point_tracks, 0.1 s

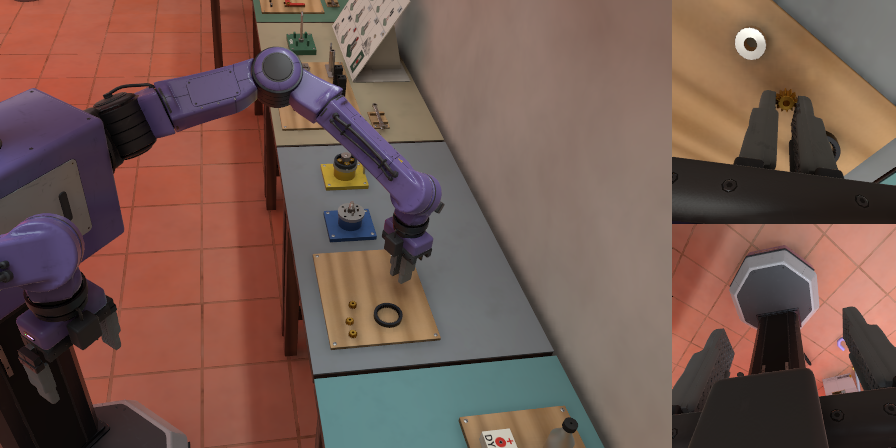R -342 188 836, -7 75 65, -53 53 -66, 94. L 134 100 1286, -6 75 65, 59 56 -59, 16. Camera 956, 7 -75 -65
0: (60.0, 303.2, 0.757)
1: (112.3, 335.6, 0.874)
2: (43.8, 393.1, 0.798)
10: (408.1, 228.0, 1.208)
11: (405.6, 276.9, 1.276)
12: (394.4, 266.4, 1.297)

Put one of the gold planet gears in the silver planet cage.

0: (59.7, 302.8, 0.757)
1: (112.1, 335.3, 0.874)
2: (43.5, 392.8, 0.798)
10: (396.4, 203.9, 1.217)
11: (392.5, 253.0, 1.286)
12: (384.7, 244.2, 1.305)
